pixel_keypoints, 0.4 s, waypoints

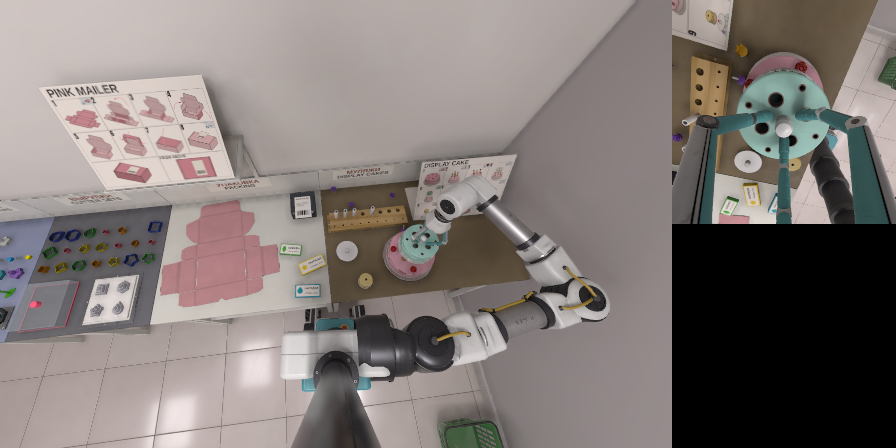R 332 59 947, 0 43 90, -14 89 -42, 36, tips 0 -24 200, 21 13 199, -21 12 199. Base. Camera 1113, -1 -42 -91

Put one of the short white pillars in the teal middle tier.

R599495464587507466587523470t500502500i500500500m501500500 B500500500
